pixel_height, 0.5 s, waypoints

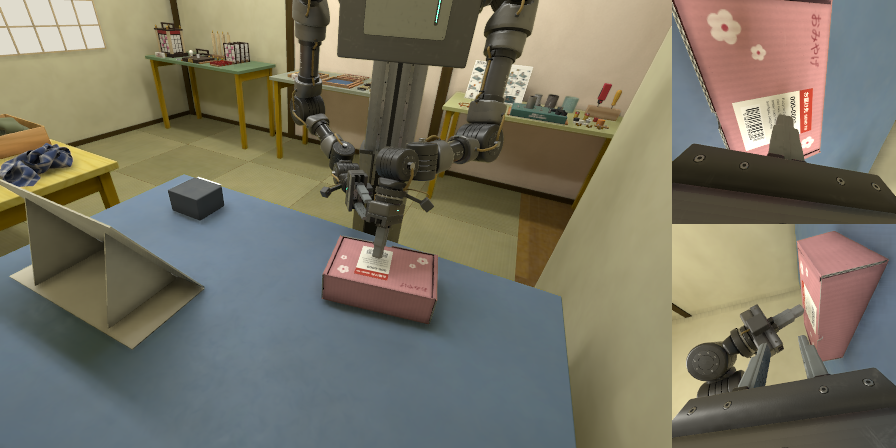R 105 448 764, 22 0 -97, 0 100 0, 40. L 127 483 621, -13 92 -38, -52 -39 -76, 0. Base. Camera 586, 3 55 83, 100 -6 0

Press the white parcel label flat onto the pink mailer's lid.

R365207137500500500500 L376257089500500500500 B500500500
